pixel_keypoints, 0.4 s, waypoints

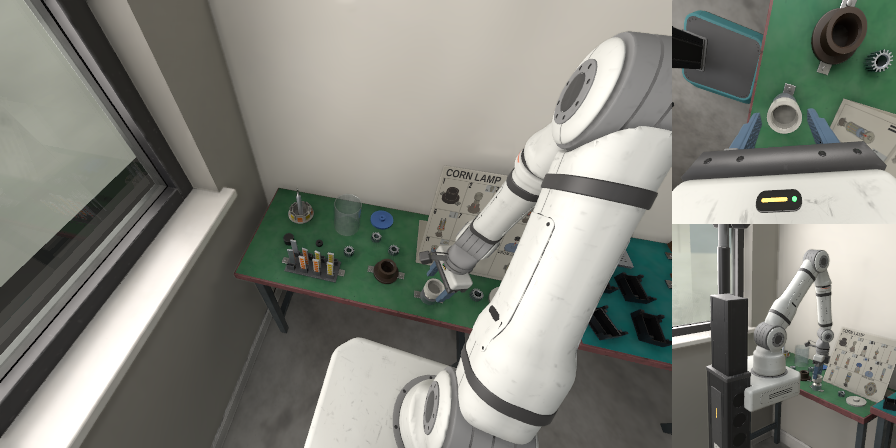R 277 169 768, -11 61 78, -12 -79 60, 66. Base. Camera 1547, 0 -60 -80

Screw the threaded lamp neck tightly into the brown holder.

R616562520603616518592573517
